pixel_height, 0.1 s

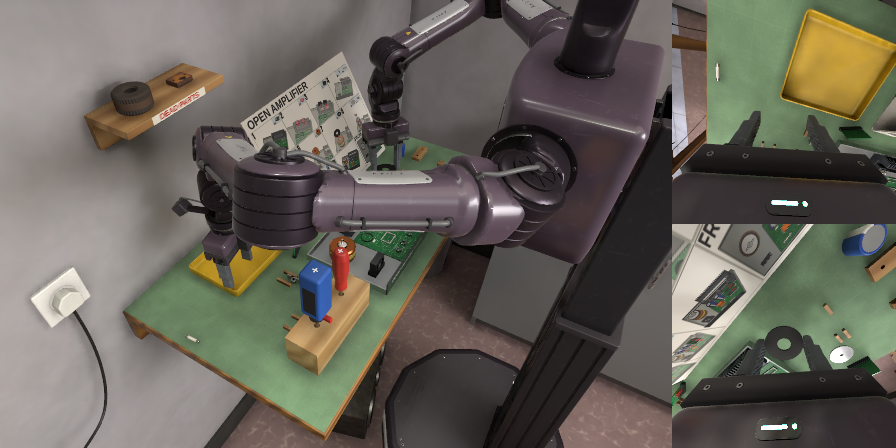R 124 743 1000, 5 99 -16, 95 0 32, 54. L -201 712 622, 0 100 0, 34 0 94, 66. Base. Camera 804, 0 69 72, 100 1 0

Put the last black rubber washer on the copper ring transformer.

R381163089502502500494 L237267093 B500500500
